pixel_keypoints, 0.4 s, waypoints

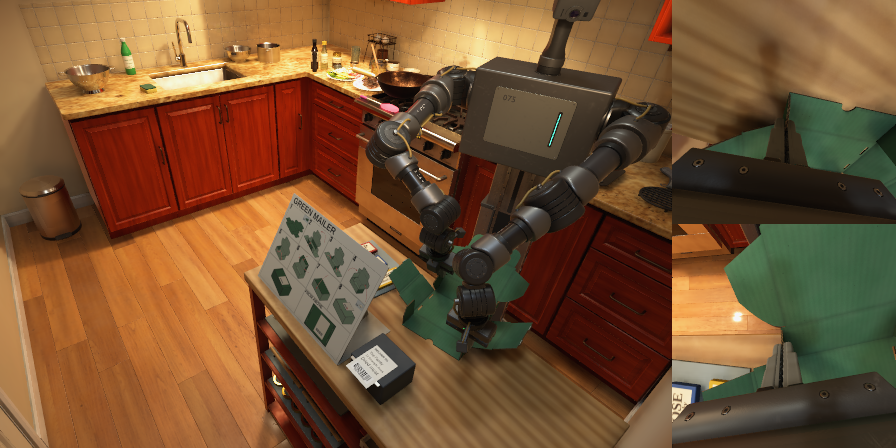R 326 150 1271, 26 56 78, 74 40 -53, 2. L 347 313 1082, 14 68 72, -74 -41 53, 2. Base. Camera 924, 3 -81 -58

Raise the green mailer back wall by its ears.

R601541500601569498606572502 L637635509629671501633676505 B500500500
